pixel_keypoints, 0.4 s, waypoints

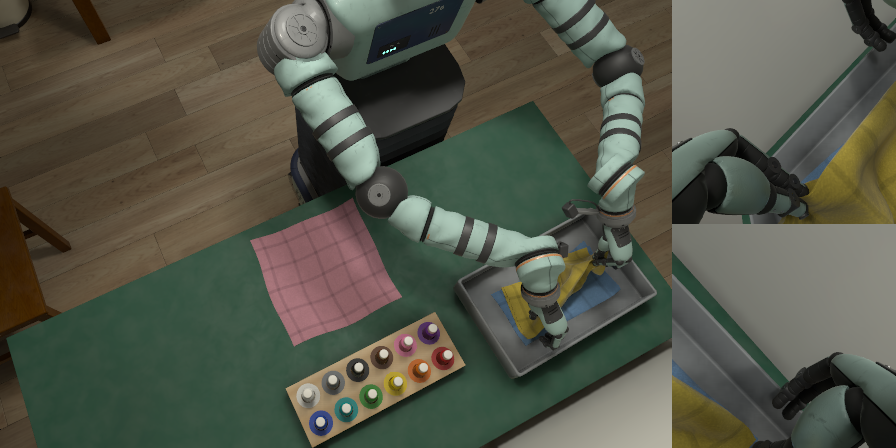R 397 199 1075, -1 36 93, 47 82 -32, 30, tips 13 18 105, 17 61 105, 3 61 105. L 527 71 1108, -1 37 93, -48 -82 32, 0, tips 13 -34 106, 21 -41 105, 4 -42 106. Base. Camera 1152, 1 -36 -93

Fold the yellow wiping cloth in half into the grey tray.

R726631500695636499709666501t500500500i500499500m500500500 L796531505762554505769566505t501478492i494513494m500508496 B500500500
